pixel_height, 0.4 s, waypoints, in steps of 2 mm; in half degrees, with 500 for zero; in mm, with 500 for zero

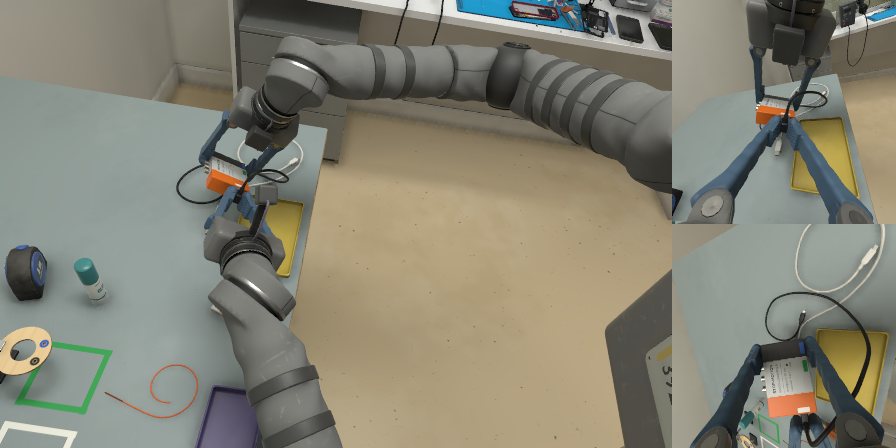R -120 597 616, -46 87 16, 88 47 2, 64. L -91 579 515, -20 35 92, 89 46 2, 9. Camera 1500, 9 77 64, 99 -11 0

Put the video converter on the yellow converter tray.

R227164453498498500488 L236196458500500500491
